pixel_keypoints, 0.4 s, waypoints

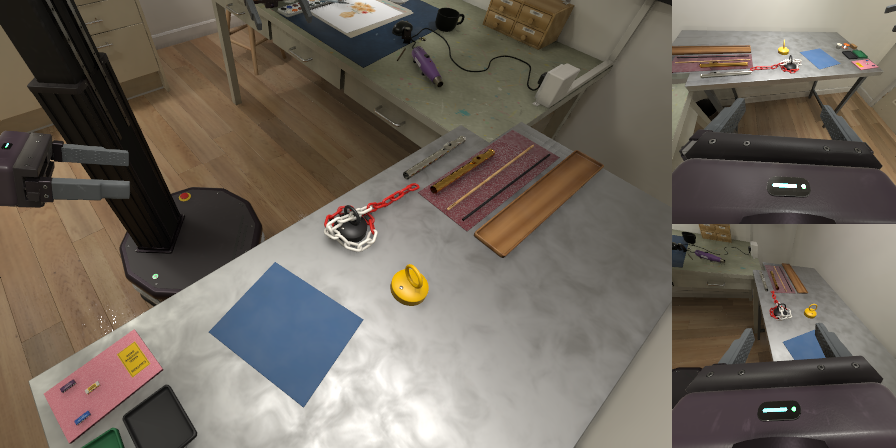R -281 -67 469, 86 -1 51, 44 52 -74, 89. L -120 -471 835, 36 91 -19, -91 30 -29, 110. Camera 598, 4 -61 -79

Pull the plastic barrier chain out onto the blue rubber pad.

R312416673393430628402463715 L431138501420200501473188501
